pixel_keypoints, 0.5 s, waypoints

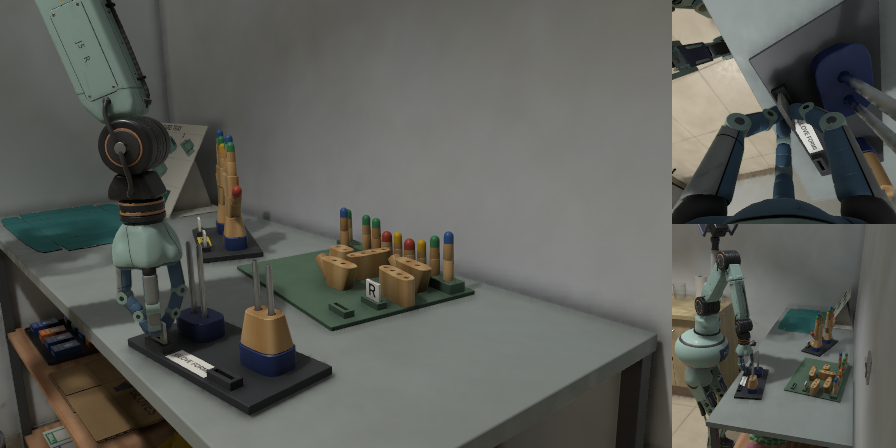R -255 141 851, 4 98 22, 98 1 -21, 4, tips 0 -8 146, 11 7 147, -8 4 147. Base. Camera 372, -3 -97 -22

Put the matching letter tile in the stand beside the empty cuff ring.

R311524500305647502334649497t500488500i507504499m491505500 B500500500
